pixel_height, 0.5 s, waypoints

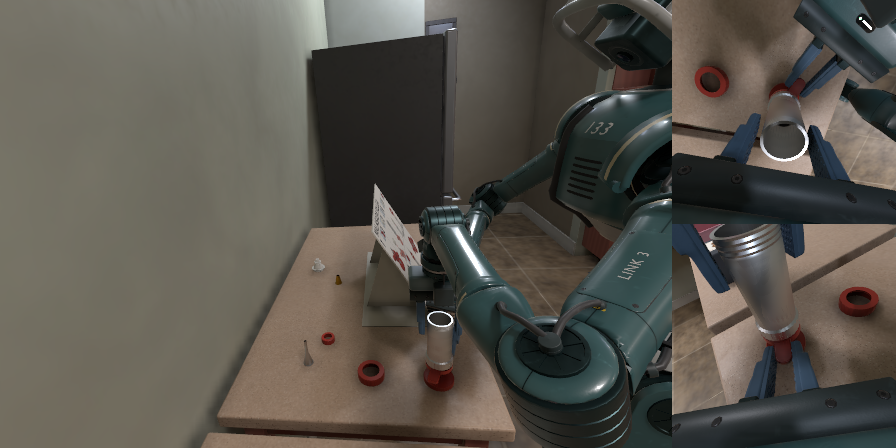R 178 508 540, -44 52 -74, -86 0 51, 19. L 155 422 502, 0 100 0, 99 0 -16, 55. Base. Camera 555, -4 36 93, 100 10 0

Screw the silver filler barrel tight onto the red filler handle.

R443346047500500500481 L439326132500375500500 B500500500
